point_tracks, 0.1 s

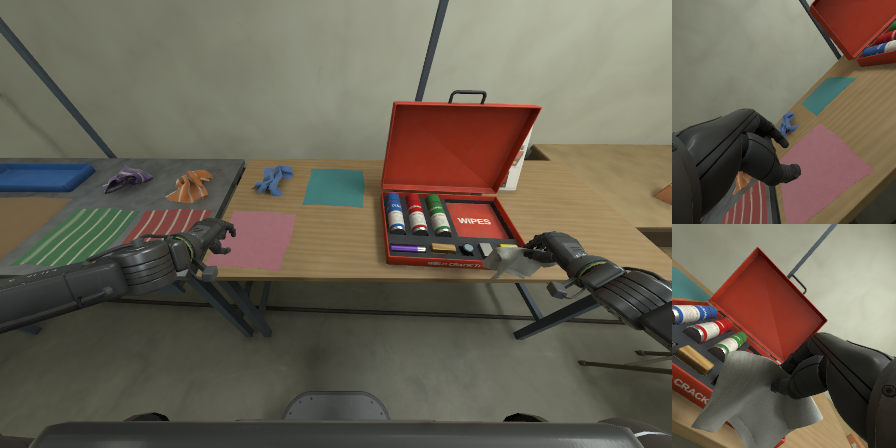R 465 64 543, 3 23 97, 6 -97 23, 0, tips 12 31 105, 17 44 106, 3 42 107, -11 39 102, -23 40 92. L -259 43 546, 5 37 93, -16 92 -35, 15, tips 13 -20 105, 13 -59 105, 5 -37 62, -8 -34 56, -18 -33 50. Base. Head 0 49. Camera 636, 0 -66 -75
0: (577.8, 242.1, 0.426)
1: (527.6, 253.4, 0.541)
2: (526.5, 245.1, 0.545)
3: (0.012, 0.031, 0.105)
4: (0.017, 0.044, 0.106)
5: (0.003, 0.042, 0.107)
6: (-0.011, 0.039, 0.102)
7: (-0.023, 0.040, 0.092)
10: (198.2, 222.6, 0.435)
11: (226.4, 247.6, 0.540)
12: (231.1, 233.9, 0.552)
13: (0.013, -0.020, 0.105)
14: (0.013, -0.059, 0.105)
15: (0.005, -0.037, 0.062)
16: (-0.008, -0.034, 0.056)
17: (-0.018, -0.033, 0.050)
base: (0.000, 0.000, 0.000)
head: (0.002, 0.851)

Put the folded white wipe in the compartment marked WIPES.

0: (578.4, 242.4, 0.424)
1: (527.9, 253.6, 0.539)
2: (526.8, 245.4, 0.544)
3: (0.014, 0.047, 0.100)
4: (0.017, 0.035, 0.103)
5: (0.004, 0.036, 0.103)
6: (-0.010, 0.038, 0.101)
10: (197.4, 223.1, 0.433)
11: (225.8, 248.0, 0.539)
12: (230.5, 234.2, 0.551)
17: (-0.018, -0.033, 0.049)
base: (0.027, -0.009, -0.002)
head: (0.004, 0.850)
